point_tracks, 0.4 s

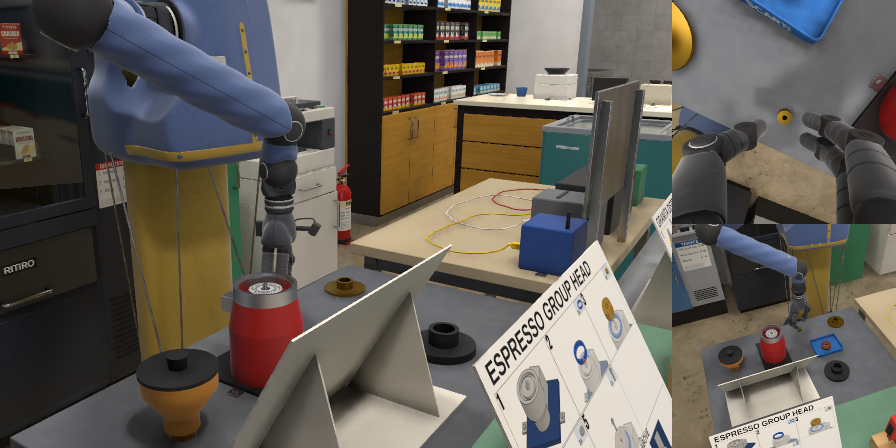R -118 143 1392, -1 96 28, -15 27 -95, 43, tips 0 -33 177, 15 33 178, -15 32 178. Base. Camera 588, 0 -96 -28
0: (278.7, 236.3, 1.359)
1: (283.1, 284.7, 1.422)
2: (276.2, 295.8, 1.362)
3: (0.000, -0.033, 0.177)
4: (0.015, 0.033, 0.178)
5: (-0.015, 0.032, 0.178)
base: (0.000, 0.000, 0.000)

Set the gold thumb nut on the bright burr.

0: (278.0, 239.6, 1.361)
1: (282.4, 287.6, 1.425)
2: (276.0, 298.9, 1.365)
4: (0.015, 0.032, 0.178)
